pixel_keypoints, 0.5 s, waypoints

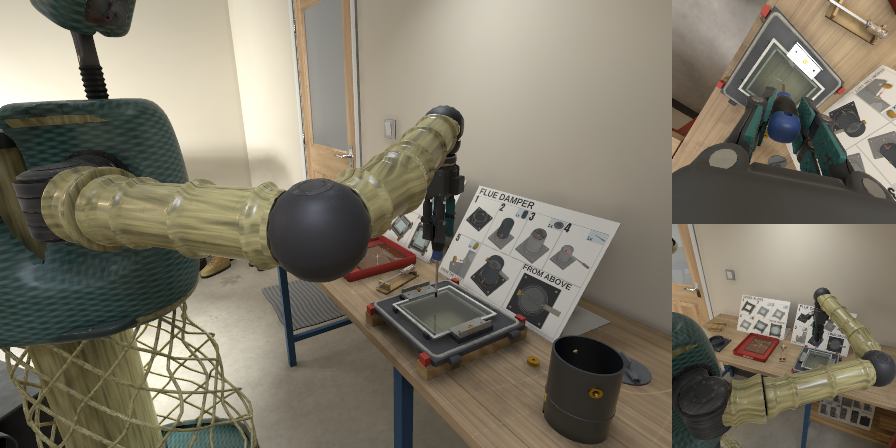R 234 15 865, 5 94 33, 64 -29 71, 31. Base. Camera 568, -6 -94 -33

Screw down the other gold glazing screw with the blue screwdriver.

R591429533593507531587498533 B500500500
